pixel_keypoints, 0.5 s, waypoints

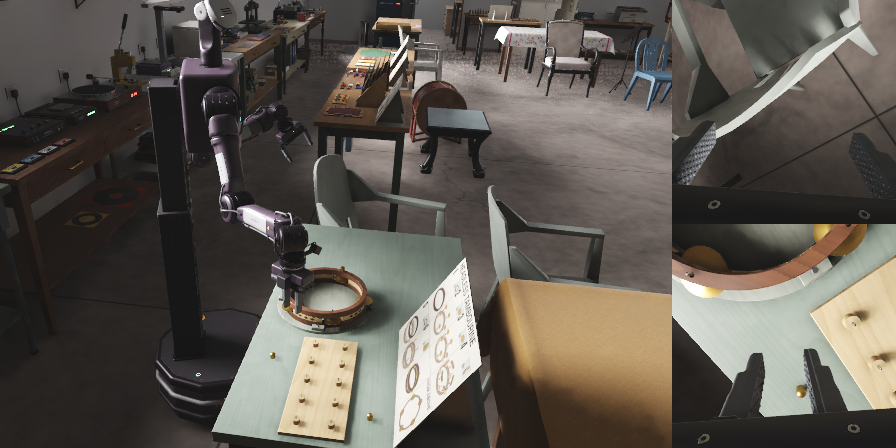R -118 222 1475, -4 89 45, 79 30 -53, 32. L -155 -316 2342, 39 70 60, -70 65 -30, 110. Base. Camera 973, 3 -89 -45

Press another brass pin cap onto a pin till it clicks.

R436605457431655461443670456 L451357500 B500500500
